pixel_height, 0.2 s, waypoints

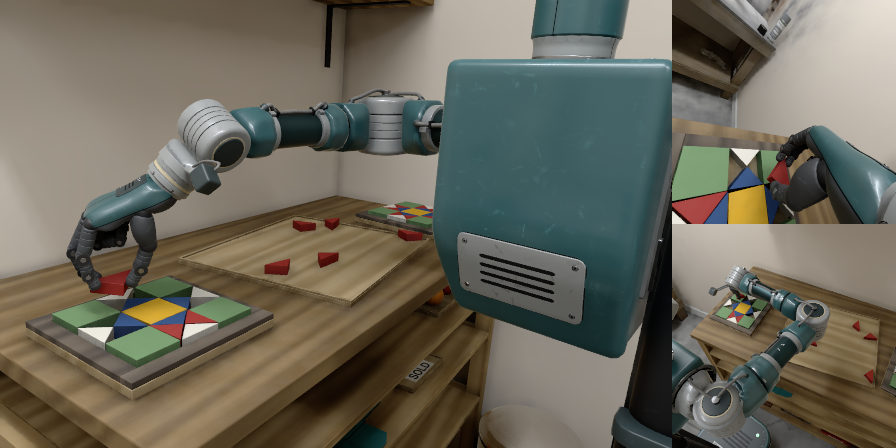R -272 246 607, -16 98 9, -93 -12 -36, 27, tips 15 25 124, 24 68 126, 6 68 125, -10 41 61, -22 40 55. Base. Camera 330, 1 26 97, 100 -5 0

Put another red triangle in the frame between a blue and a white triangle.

R101293071500496502485t500505499i499498500m500497499r500500501l500499500 B500500500
